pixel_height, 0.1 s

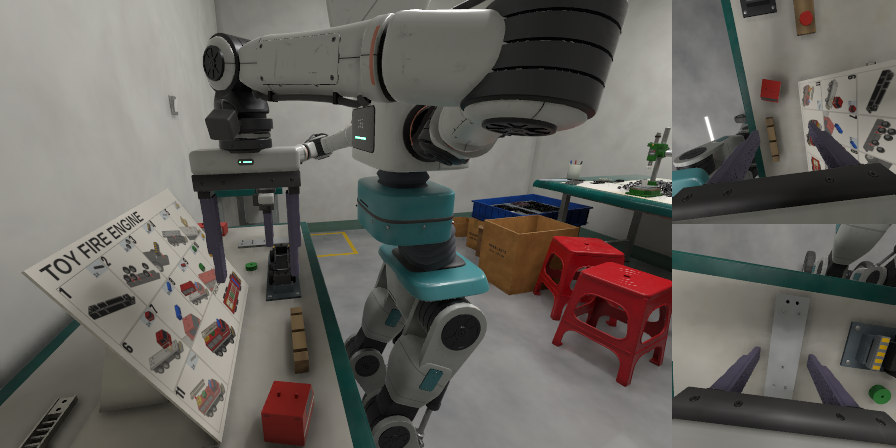R -237 376 1025, 0 100 0, 18 0 -98, 86. L -113 193 402, 0 100 0, -98 0 -18, 90. Base. Camera 395, 0 30 95, 100 1 0

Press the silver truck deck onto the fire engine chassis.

R269238014 L258268202
